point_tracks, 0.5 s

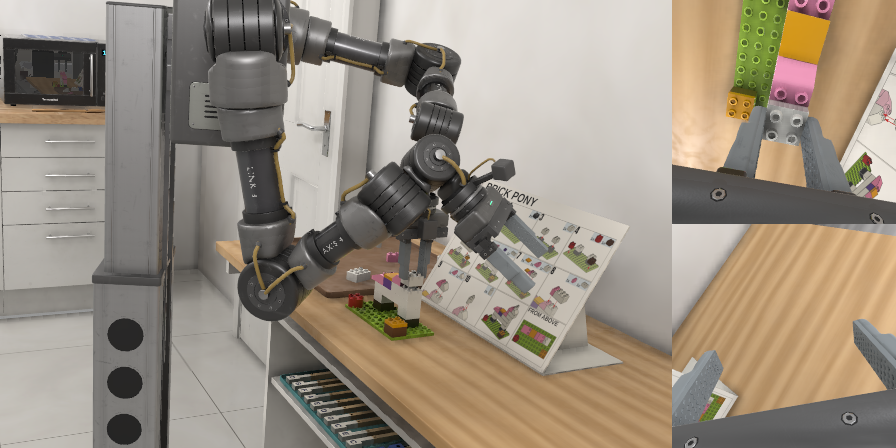R 284 59 1170, 71 70 0, -37 38 -85, 110. L 149 93 1558, -8 97 23, 89 -4 45, 30. Base. Camera 566, 7 -97 -24
0: (471.6, 205.8, 1.171)
1: (537.5, 245.9, 1.226)
2: (522.6, 283.3, 1.115)
10: (418.1, 210.8, 1.529)
11: (422.8, 270.3, 1.569)
12: (400.7, 272.0, 1.546)
base: (0.000, 0.000, 0.000)

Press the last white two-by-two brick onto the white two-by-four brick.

0: (471.6, 205.7, 1.171)
1: (537.4, 245.8, 1.226)
2: (522.6, 283.3, 1.115)
10: (417.4, 217.7, 1.532)
11: (415.7, 277.4, 1.565)
12: (406.9, 278.2, 1.556)
